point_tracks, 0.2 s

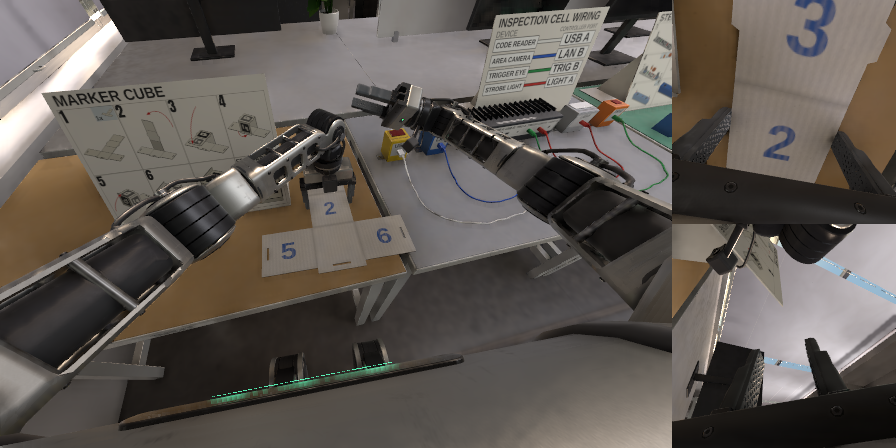R 52 -283 500, -97 -22 -11, 10 3 -99, 44. L -20 -62 605, 0 59 81, 98 -15 11, 105. Base. Head -9 55. Camera 1212, 0 -57 -82
0: (408.6, 110.7, 0.513)
1: (355.5, 103.5, 0.532)
2: (361.5, 88.0, 0.468)
10: (326.1, 164.5, 0.508)
11: (350.2, 196.9, 0.612)
12: (304.6, 203.3, 0.599)
base: (0.000, 0.000, 0.000)
head: (-0.159, 0.960)

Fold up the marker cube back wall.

0: (408.6, 110.7, 0.513)
1: (355.6, 103.5, 0.532)
2: (361.5, 88.0, 0.469)
10: (326.0, 164.8, 0.508)
11: (347.9, 197.3, 0.611)
12: (307.1, 203.1, 0.600)
